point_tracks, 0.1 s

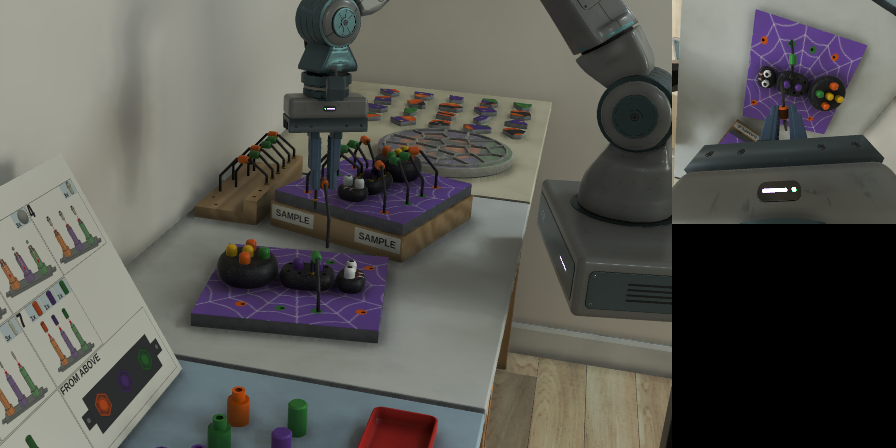R -18 -62 1379, -3 96 29, -97 4 -24, 12. Base. Camera 1419, 5 -93 -36
0: (324.9, 94.9, 1.344)
1: (333.5, 178.8, 1.382)
2: (311.3, 179.5, 1.375)
base: (0.000, 0.000, 0.000)

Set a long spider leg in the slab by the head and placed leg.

0: (337.7, 109.3, 1.305)
1: (343.6, 194.6, 1.345)
2: (330.8, 196.5, 1.336)
